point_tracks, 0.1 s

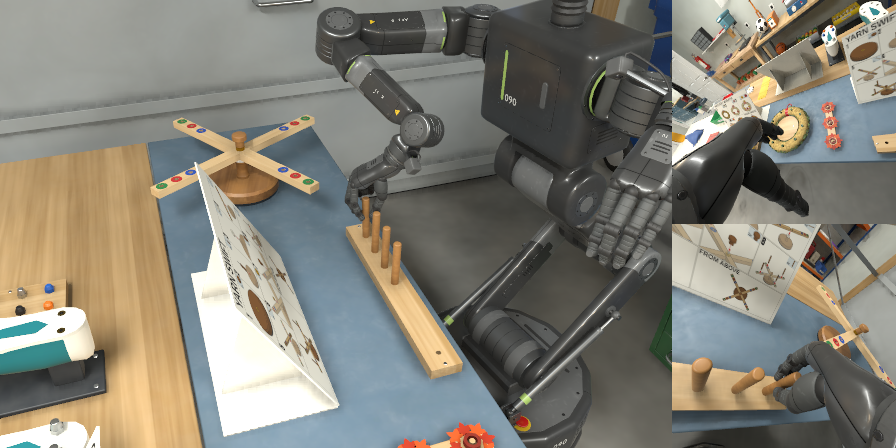R 67 -23 1363, 0 82 57, -100 -4 7, 8, tips 15 36 124, 24 58 126, 7 60 125, -10 40 58, -21 40 53. L 361 8 803, -1 82 58, 70 -41 59, 96, tips 15 12 123, 21 -106 124, 4 -106 125, -13 -107 122, -28 -104 102. Base. Camera 852, 0 -82 -58
0: (367.6, 163.7, 1.295)
1: (372.5, 212.4, 1.362)
2: (359.7, 211.9, 1.364)
3: (0.015, 0.036, 0.124)
4: (0.024, 0.058, 0.126)
5: (0.007, 0.060, 0.125)
6: (-0.010, 0.040, 0.058)
7: (-0.021, 0.040, 0.053)
10: (645.5, 145.9, 0.733)
11: (637.1, 211.4, 0.837)
12: (597.2, 249.1, 0.769)
13: (0.015, 0.012, 0.123)
14: (0.021, -0.106, 0.124)
15: (0.004, -0.106, 0.125)
16: (-0.013, -0.107, 0.122)
17: (-0.028, -0.104, 0.102)
base: (0.000, 0.000, 0.000)

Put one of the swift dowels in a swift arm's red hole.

0: (367.0, 154.6, 1.282)
1: (370.1, 204.1, 1.350)
2: (360.8, 203.7, 1.352)
3: (0.016, 0.048, 0.121)
4: (0.022, 0.052, 0.124)
5: (0.006, 0.055, 0.123)
6: (-0.010, 0.041, 0.057)
7: (-0.021, 0.041, 0.052)
10: (645.4, 145.8, 0.733)
11: (637.1, 211.4, 0.837)
12: (597.2, 249.0, 0.769)
